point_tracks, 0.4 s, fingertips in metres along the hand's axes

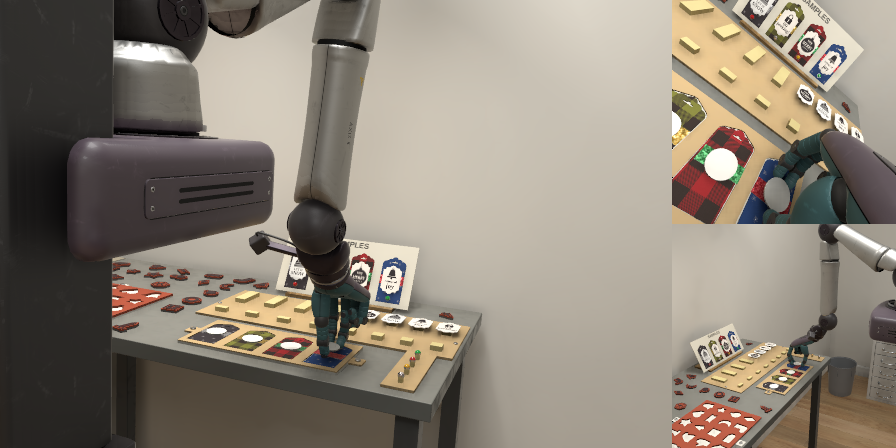R -9 190 969, -4 99 17, 36 -14 92, 30, tips 15 24 125, 24 70 125, 6 68 126, -10 40 65, -22 40 58. Base. Camera 348, 6 -99 -15
0: (332.8, 269.0, 0.949)
1: (323.6, 347.6, 0.946)
2: (335.2, 337.6, 0.992)
3 thumb: (0.015, 0.024, 0.125)
4 index: (0.024, 0.070, 0.125)
5 middle: (0.006, 0.068, 0.126)
6 ring: (-0.010, 0.040, 0.065)
7 little: (-0.022, 0.040, 0.058)
base: (0.000, 0.000, 0.000)

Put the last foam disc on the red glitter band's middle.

0: (334.0, 271.6, 0.948)
1: (323.8, 350.2, 0.945)
2: (335.5, 339.9, 0.992)
3 thumb: (0.015, 0.023, 0.125)
4 index: (0.024, 0.071, 0.125)
5 middle: (0.006, 0.069, 0.125)
7 little: (-0.021, 0.040, 0.058)
